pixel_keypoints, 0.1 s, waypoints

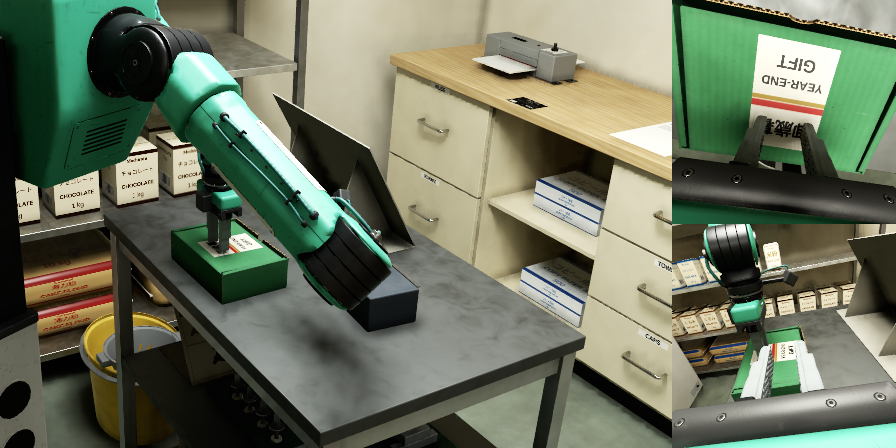R -82 -1 1760, -56 -28 78, 83 -19 53, 24. L -242 34 1899, -6 91 42, 56 38 -73, 38. Base. Camera 1763, 6 -91 -42

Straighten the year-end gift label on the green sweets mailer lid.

R491526502447501501466495501 L383447502389535502376519502 B500500500
